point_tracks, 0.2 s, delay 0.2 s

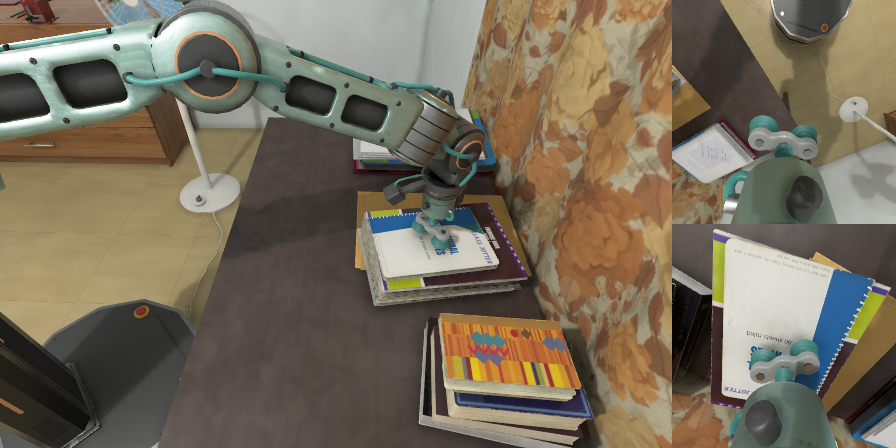R 168 18 672, 2 70 71, -59 -57 58, 40. L -270 -367 727, 2 70 71, -67 -52 53, 40. Camera 590, -2 -70 -71
0: (442.0, 180.1, 0.586)
1: (442.1, 243.2, 0.654)
2: (417.5, 223.5, 0.689)
10: (174.8, -42.9, 0.641)
11: (187.4, 28.3, 0.743)
12: (202.3, 36.3, 0.711)

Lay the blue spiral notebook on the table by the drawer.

0: (439.7, 187.6, 0.597)
1: (440.3, 248.9, 0.665)
2: (416.1, 229.2, 0.699)
10: (174.4, -43.0, 0.641)
11: (187.1, 28.2, 0.742)
12: (201.9, 36.2, 0.711)
